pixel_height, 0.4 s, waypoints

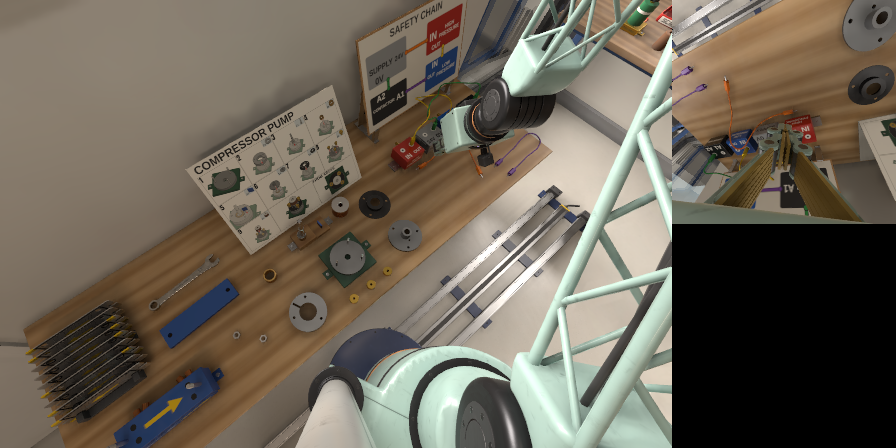R 294 698 540, -4 91 42, -98 4 -19, 0. Base. Camera 840, 0 92 40, 100 0 0

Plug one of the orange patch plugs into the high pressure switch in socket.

R436146120466537504500 B500500500
